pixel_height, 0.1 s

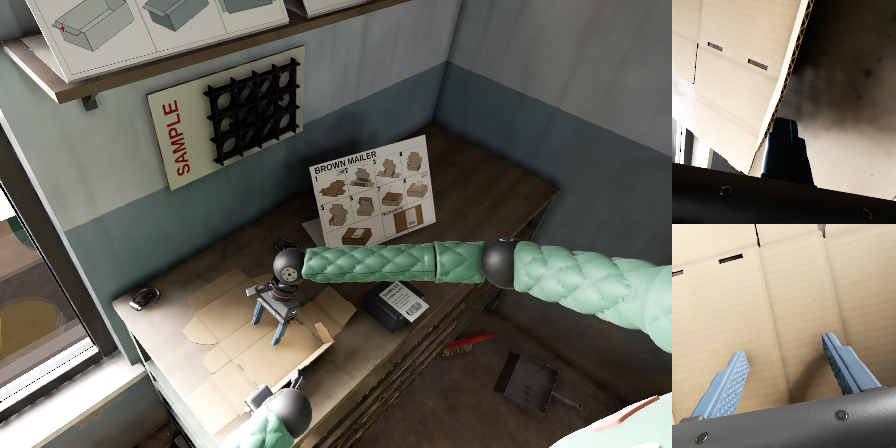R -111 1008 631, -30 91 -30, -71 0 71, 72. L -104 1001 413, -36 86 36, 66 50 -56, 0. Base. Camera 1026, 5 69 72, 100 -7 0

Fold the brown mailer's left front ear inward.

R265332006500500499501 L249404027507484494500 B500500500
